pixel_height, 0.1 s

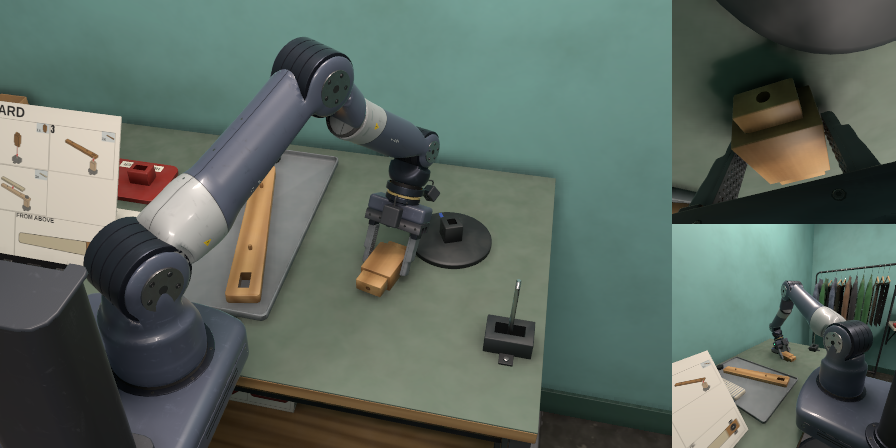R 71 987 1064, -24 87 -43, 87 0 -50, 67. Base. Camera 1008, -1 64 77, 100 2 0

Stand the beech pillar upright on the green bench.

R385262020500500500465 B500500500
